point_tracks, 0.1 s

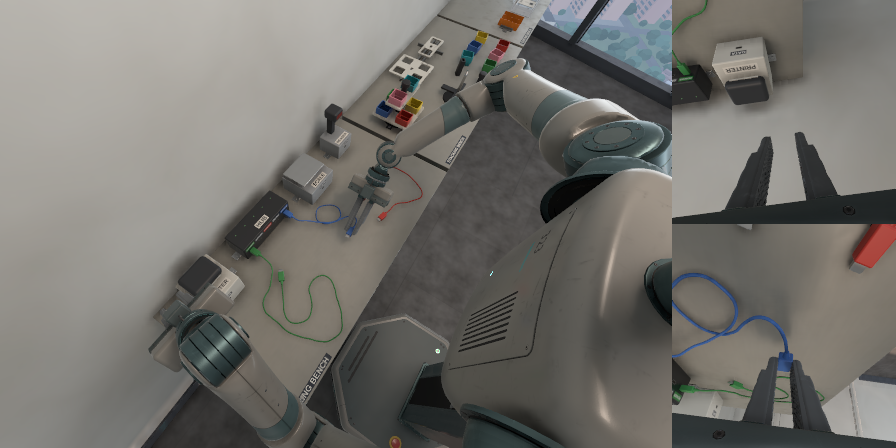R 51 15 989, -40 84 37, 84 50 -23, 17. L -318 162 607, -62 -1 78, -55 73 -42, 30. Base. Camera 935, 4 -48 -88
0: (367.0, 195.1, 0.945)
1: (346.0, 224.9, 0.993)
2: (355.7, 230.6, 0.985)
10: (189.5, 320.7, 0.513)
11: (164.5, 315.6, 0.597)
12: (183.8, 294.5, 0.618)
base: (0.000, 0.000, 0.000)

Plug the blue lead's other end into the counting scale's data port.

0: (369.9, 192.2, 0.950)
1: (346.9, 219.4, 1.002)
2: (351.3, 223.4, 0.996)
10: (189.6, 320.8, 0.513)
11: (164.7, 315.6, 0.597)
12: (183.9, 294.5, 0.618)
